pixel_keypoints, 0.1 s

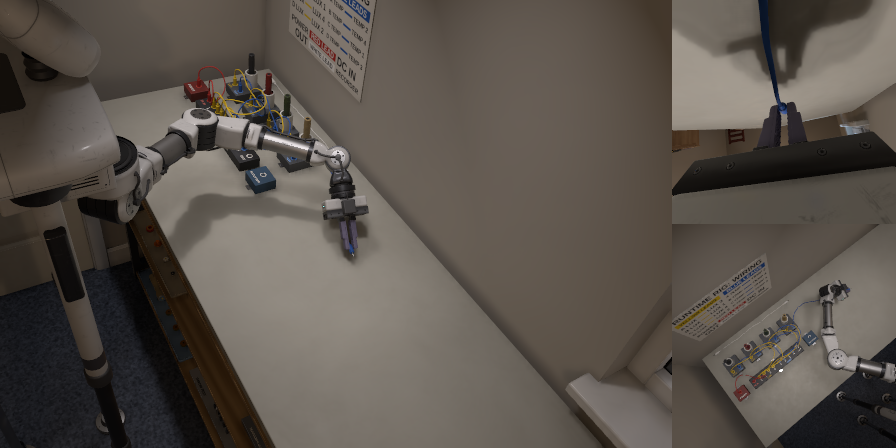R 37 53 1612, 15 99 -5, 95 -13 27, 11. Base. Camera 2047, 10 -72 -69

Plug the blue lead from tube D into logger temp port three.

R501434491501504497509503494 B500500500
